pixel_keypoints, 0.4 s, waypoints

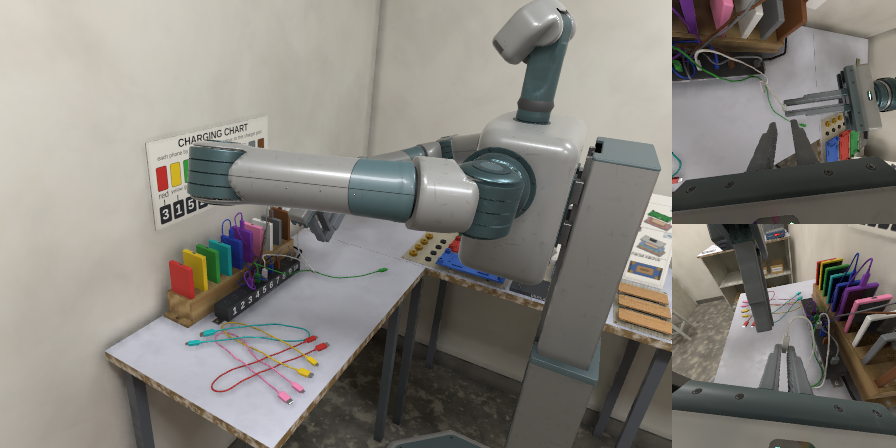R -34 37 1333, -43 80 -41, -74 -6 67, 12. L -34 23 1271, 24 57 79, 44 -79 43, 26. Base. Camera 733, 6 -91 -41

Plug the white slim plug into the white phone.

R503471497487520499483519493 L474475508489502507482522507 B500500500
